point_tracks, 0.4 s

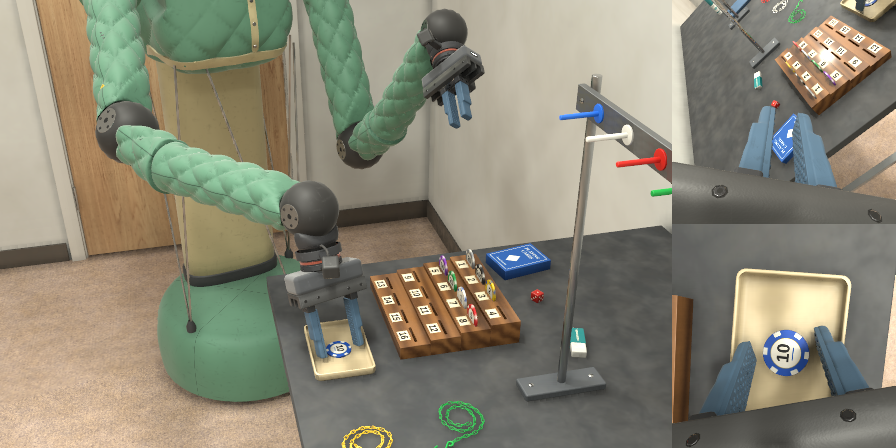R 5 181 1255, 21 97 13, -89 25 -39, 51. L 219 -190 1465, 6 84 -54, -63 45 63, 17. Camera 774, -4 -88 -47
0: (321.1, 266.2, 1.240)
1: (358.7, 335.4, 1.269)
2: (317.2, 349.5, 1.241)
10: (449.4, 65.7, 1.529)
11: (451.3, 121.2, 1.476)
12: (466.5, 110.1, 1.453)

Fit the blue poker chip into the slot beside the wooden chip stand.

0: (320.9, 265.2, 1.239)
1: (358.5, 334.4, 1.268)
2: (317.0, 348.5, 1.241)
10: (449.3, 65.6, 1.529)
11: (451.2, 121.2, 1.476)
12: (466.3, 110.0, 1.453)
